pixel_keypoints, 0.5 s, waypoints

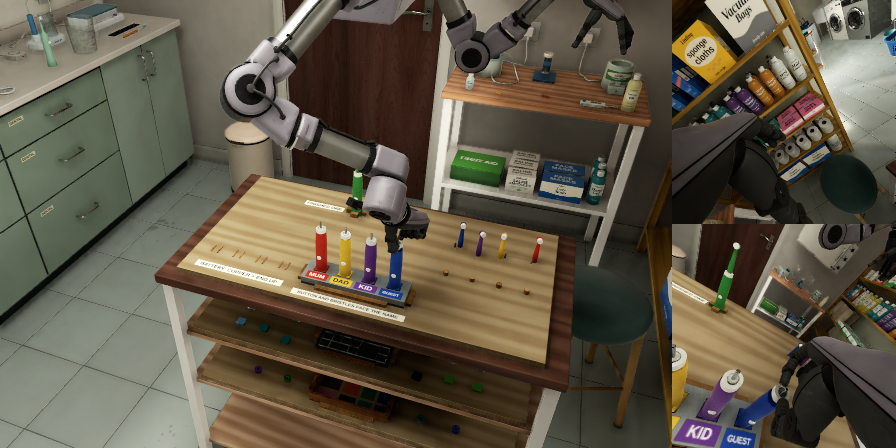R 145 48 1307, 2 79 62, 58 -51 63, 9, tips 15 28 108, 22 59 110, 5 45 63, -12 43 56, -28 40 51. L 682 -460 1500, 0 82 58, -94 -20 28, 96, tips 15 12 123, 26 -105 124, 5 -106 125, -16 -106 122, -40 -102 103. Base. Camera 953, 0 -82 -58

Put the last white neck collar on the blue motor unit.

R566473505561540507565533502t502508497i499493496m500500500r500500500l500500500 L773162500 B500500500
